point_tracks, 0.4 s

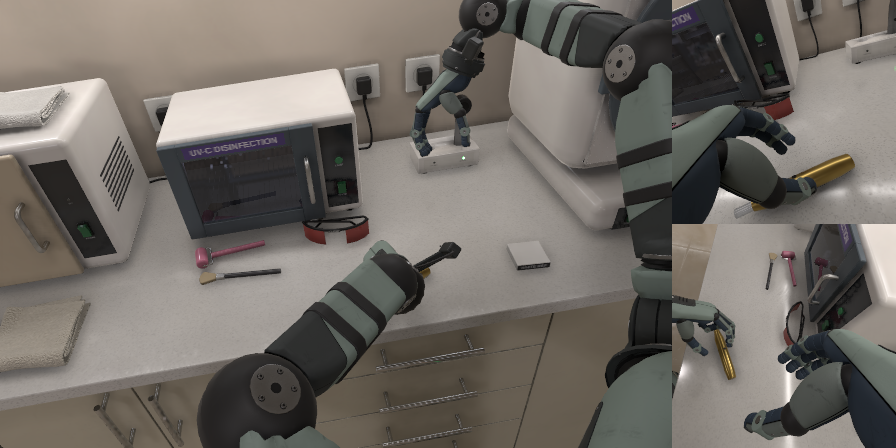R 176 -129 769, 25 95 16, -81 12 57, 58, tips 13 4 105, 18 74 105, 3 75 105, -10 75 102. L 113 76 805, 47 34 82, 58 57 -57, 36, tips 13 -15 105, 20 -63 105, 5 -64 105, -9 -33 55. Camera 642, -10 -77 -63
0: (426.8, 69.7, 0.750)
1: (466.1, 138.6, 0.747)
2: (421.1, 148.8, 0.791)
3: (0.013, 0.004, 0.105)
4: (0.018, 0.074, 0.105)
5: (0.003, 0.075, 0.105)
6: (-0.010, 0.075, 0.102)
10: (372.7, 246.2, 0.707)
11: (412.2, 277.8, 0.789)
12: (390.3, 257.1, 0.821)
13: (0.013, -0.015, 0.105)
14: (0.020, -0.063, 0.105)
15: (0.005, -0.064, 0.105)
16: (-0.009, -0.033, 0.055)

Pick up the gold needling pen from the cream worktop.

0: (426.4, 69.9, 0.750)
1: (465.7, 138.7, 0.747)
2: (420.8, 148.9, 0.791)
3: (0.013, 0.004, 0.104)
4: (0.018, 0.075, 0.105)
5: (0.003, 0.074, 0.105)
6: (-0.010, 0.076, 0.102)
10: (343.5, 271.8, 0.721)
11: (386.3, 301.7, 0.800)
12: (367.1, 279.6, 0.834)
13: (0.013, -0.015, 0.104)
